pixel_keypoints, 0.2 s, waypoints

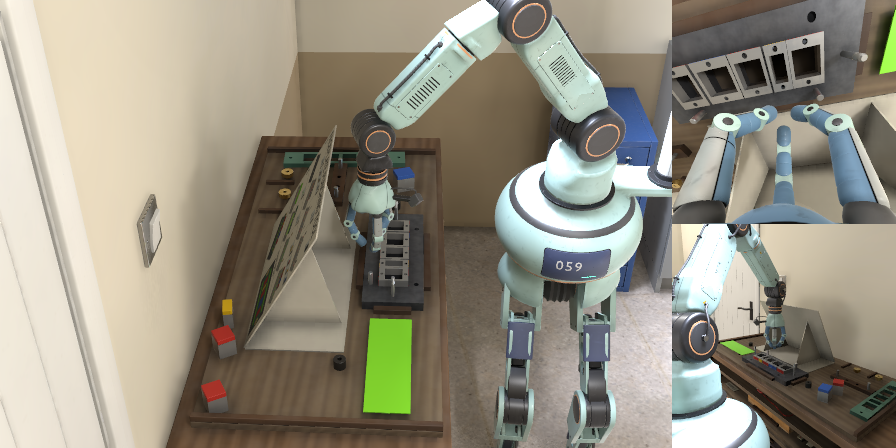R 73 35 1832, 1 83 56, -72 39 -57, 19, tips 0 -18 147, 15 9 147, -15 9 147. Base. Camera 1165, -3 -83 -56

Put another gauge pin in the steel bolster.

R535431524542499523525508524t500500500i501500500m500500500 B500500500
